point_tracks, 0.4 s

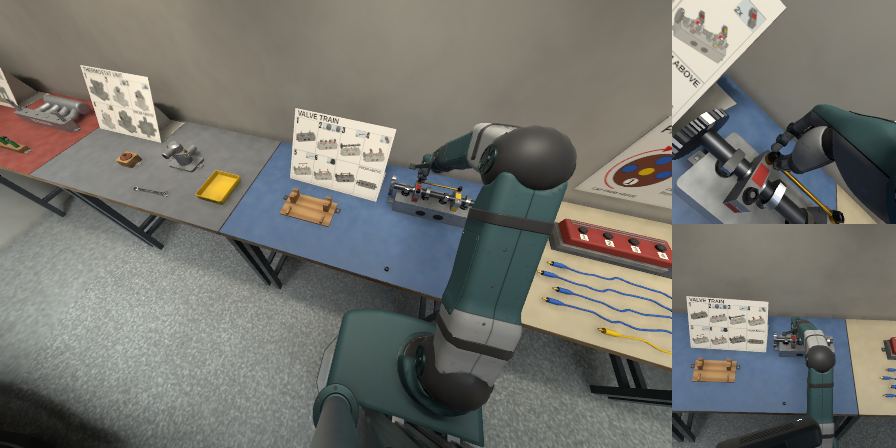R 335 -182 873, 1 51 86, 24 -84 50, 0, tips 8 37 125, 23 54 126, 6 44 69. Base. Camera 781, 0 -54 -84
0: (432.1, 152.3, 0.770)
1: (420.8, 178.3, 0.868)
2: (421.0, 174.5, 0.878)
3: (0.008, 0.037, 0.125)
4: (0.023, 0.054, 0.126)
5: (0.006, 0.044, 0.069)
base: (0.000, 0.000, 0.000)

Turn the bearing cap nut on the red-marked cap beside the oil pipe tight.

0: (432.0, 152.4, 0.771)
1: (420.7, 178.3, 0.869)
2: (420.9, 174.6, 0.879)
3: (0.019, 0.046, 0.121)
4: (0.019, 0.046, 0.122)
5: (0.006, 0.044, 0.068)
